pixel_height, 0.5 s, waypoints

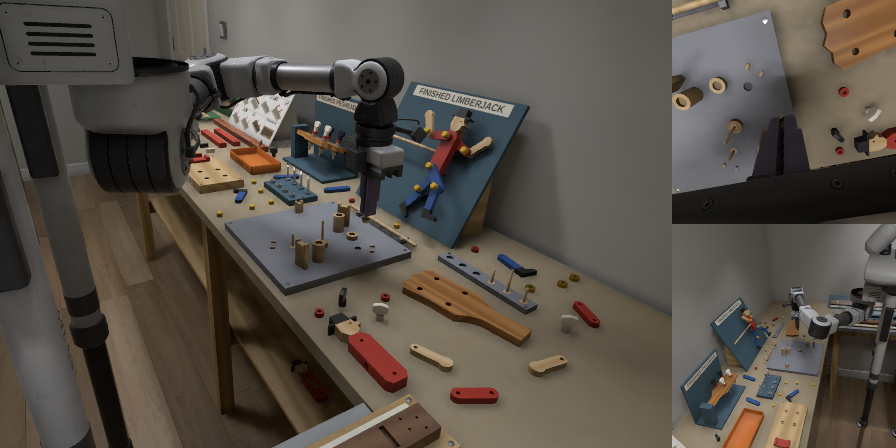R 75 308 731, 1 100 0, 54 0 -84, 3. Base. Camera 440, 2 43 90, 100 -5 0

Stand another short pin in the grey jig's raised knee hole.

R321222095500500500497 B500500500
